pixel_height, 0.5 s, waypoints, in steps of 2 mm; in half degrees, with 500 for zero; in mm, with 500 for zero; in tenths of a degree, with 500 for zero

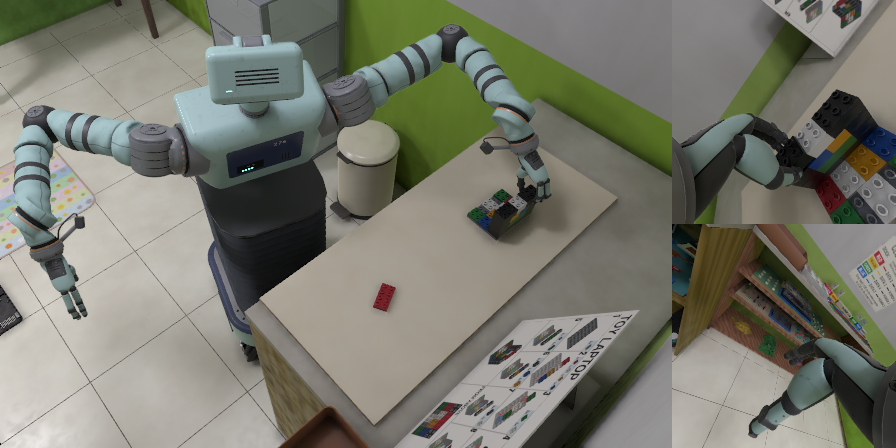R -576 1068 603, 0 100 0, 41 0 -91, 81, tips 13 -10 103, 18 89 104, 3 90 105. L 454 980 826, 8 100 0, -61 5 79, 26, tips 12 -20 104, 19 -59 105, 5 -59 105. Base. Camera 1892, 0 80 60, 100 0 0

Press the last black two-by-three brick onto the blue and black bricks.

R077295412500500500500 L527193455500500500485t502477493i499511497m500511496 B500500500
